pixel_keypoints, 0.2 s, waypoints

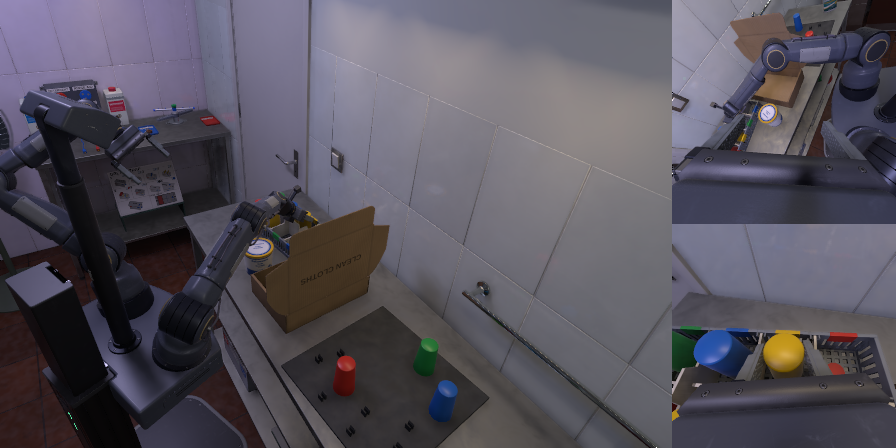R -128 -32 1773, 46 22 86, 76 40 -51, 53. L -557 -172 1275, 70 66 27, -54 73 -42, 110. Base. Camera 1982, 6 -82 -57

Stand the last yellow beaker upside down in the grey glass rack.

R453477500462482502476493498 L283371500 B500500500
